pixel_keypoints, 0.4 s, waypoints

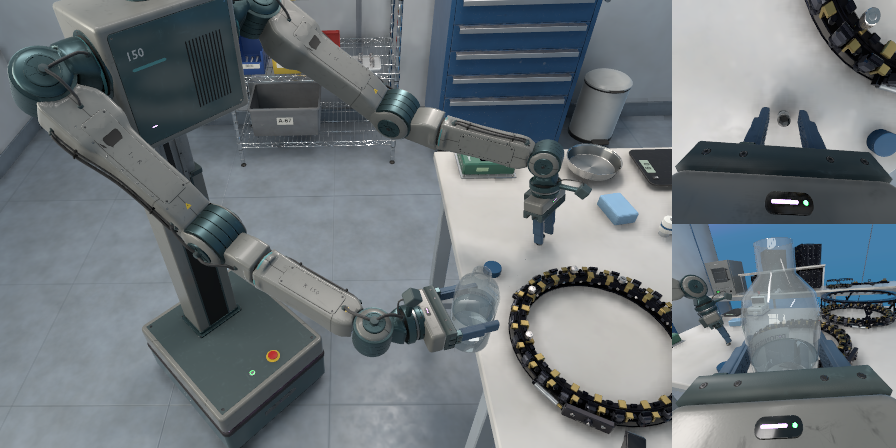R 266 153 942, 97 -19 16, 25 66 -71, 78. L 513 25 1263, 20 82 54, -72 49 -49, 38. Camera 933, -3 -73 -68

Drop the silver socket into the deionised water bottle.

R582642499632594496654650503 L706455503699525503711508502
